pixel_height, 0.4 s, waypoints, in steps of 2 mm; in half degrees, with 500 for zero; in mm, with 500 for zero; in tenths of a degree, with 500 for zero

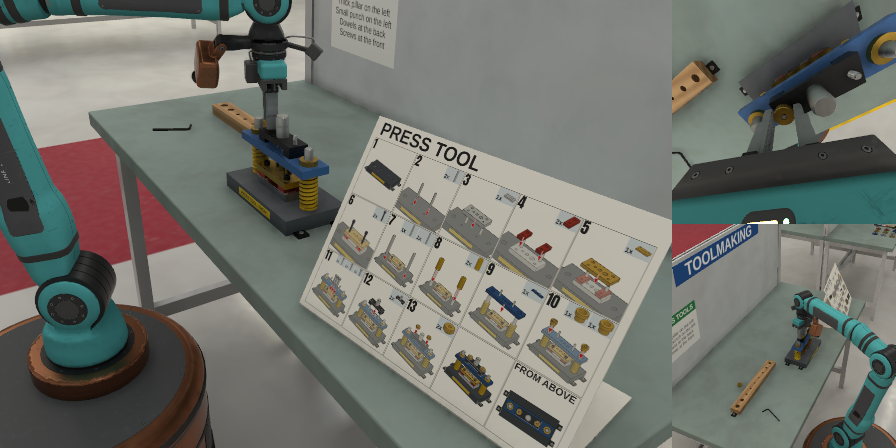R -115 392 1135, 0 100 0, 25 0 -97, 27. Base. Camera 1418, 1 48 88, 100 -3 0

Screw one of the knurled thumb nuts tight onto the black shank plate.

R270119513500454500515 B500500500
